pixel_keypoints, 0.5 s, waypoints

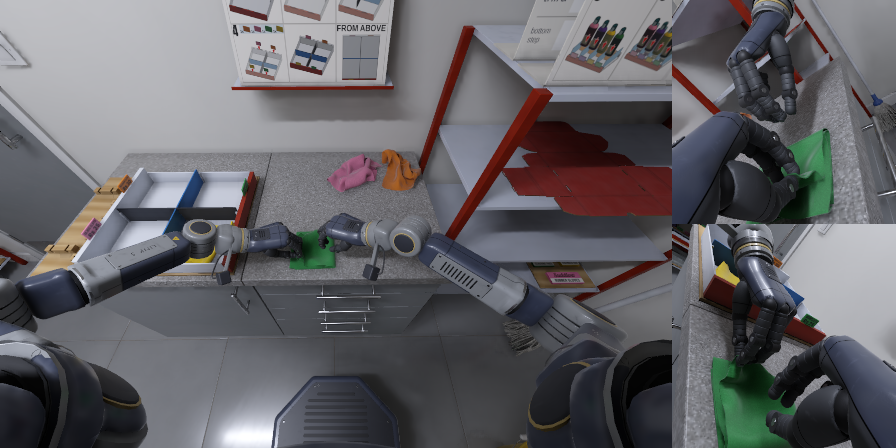R -18 58 659, -33 43 84, -82 -58 -3, 9, tips 15 35 125, 24 58 126, 7 59 125, -10 40 66, -21 39 60. L -115 83 682, 43 45 79, -86 48 19, 0, tips 17 -45 122, 24 -56 124, 5 -53 123, -10 -43 56, -22 -41 51. Base. Head 0 52. Camera 634, 0 -61 -79

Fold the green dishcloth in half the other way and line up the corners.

R508503500t499499500i500499500m500499500r500500500l500500500 L432528514458552514463546514t500489495i499506498m500503498r499501500l500500500 B500500500
